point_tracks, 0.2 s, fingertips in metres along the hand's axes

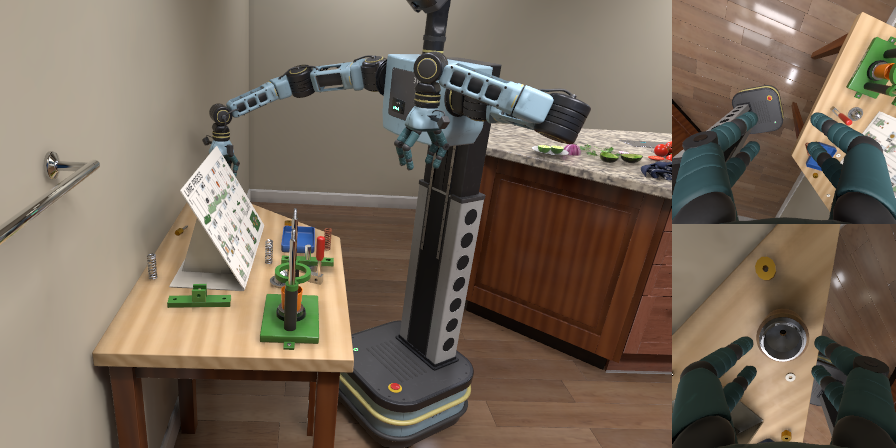R -407 -170 1871, -6 92 39, 58 -28 76, 63, tips 19 -40 131, 19 40 131, -19 40 131, -19 -40 131. L 203 -151 1270, -6 92 39, -93 10 -36, 54, tips 18 35 131, 19 -35 131, -19 -36 131, -19 35 131. Base. Camera 1455, 6 -92 -39
0: (220.4, 142.4, 1.825)
1: (212.2, 177.8, 1.840)
2: (229.6, 172.9, 1.903)
3 thumb: (0.019, -0.040, 0.131)
4 index: (0.019, 0.040, 0.131)
5 middle: (-0.019, 0.040, 0.131)
6 ring: (-0.019, -0.040, 0.131)
10: (424.7, 110.9, 1.224)
11: (405.3, 161.4, 1.257)
12: (431.8, 159.7, 1.284)
13 thumb: (0.018, 0.035, 0.131)
14 index: (0.019, -0.035, 0.131)
15 middle: (-0.019, -0.036, 0.131)
16 ring: (-0.019, 0.035, 0.131)
base: (0.000, 0.000, 0.000)

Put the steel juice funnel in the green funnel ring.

0: (220.5, 146.9, 1.830)
1: (212.3, 182.2, 1.844)
2: (229.7, 177.2, 1.908)
10: (424.7, 110.9, 1.223)
11: (405.3, 161.4, 1.257)
12: (431.8, 159.8, 1.284)
15 middle: (-0.019, -0.035, 0.131)
